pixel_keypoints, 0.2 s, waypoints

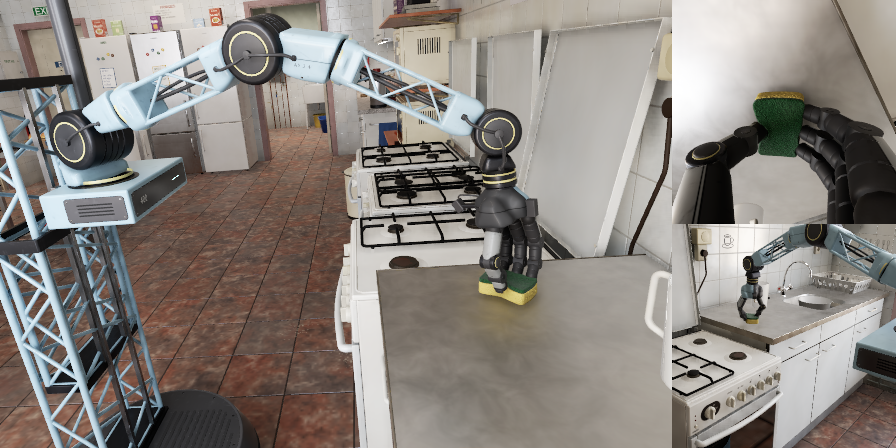R 338 97 905, 18 95 24, 71 -30 64, 43, tips 0 -36 177, 30 31 178, 0 31 178, -30 30 178. Camera 467, -8 -94 -34

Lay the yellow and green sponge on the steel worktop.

R665485500665579506676566495t500503499i500499500m500499500r500500499
